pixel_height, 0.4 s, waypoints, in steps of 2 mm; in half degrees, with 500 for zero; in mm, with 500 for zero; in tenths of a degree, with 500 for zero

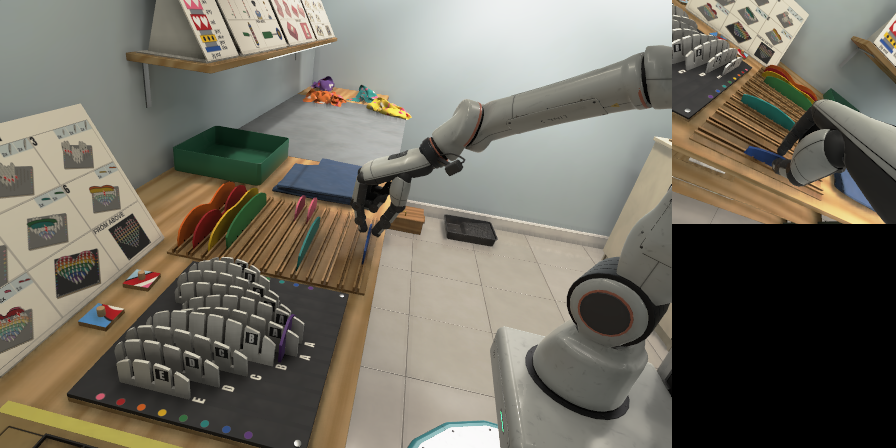R 125 414 802, -8 100 2, -96 -8 26, 0, tips 22 52 177, 23 81 178, 9 62 105, -14 57 94, -30 55 84. Base. Camera 1302, 5 46 89, 99 -12 0

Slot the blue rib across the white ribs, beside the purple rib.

R369229439500500500500t500507500i501493500m500500500r500500500l501499499 B500500500
